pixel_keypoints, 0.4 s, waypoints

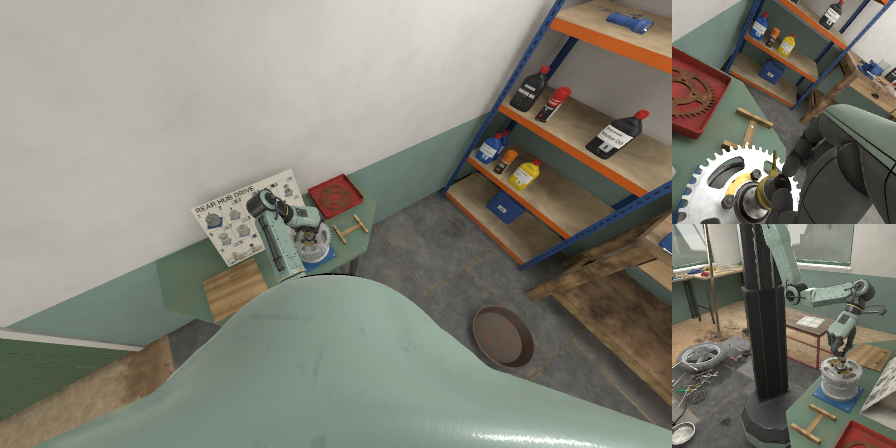R -105 18 920, 0 52 86, 96 -23 14, 7, tips 22 37 128, 24 73 130, 8 54 75, -13 52 68. Base. Head -3 58. Camera 992, 0 -53 -85

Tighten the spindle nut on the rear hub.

R469479504468508501478503504t500499500i500501500m500500500r500500500 B500500500
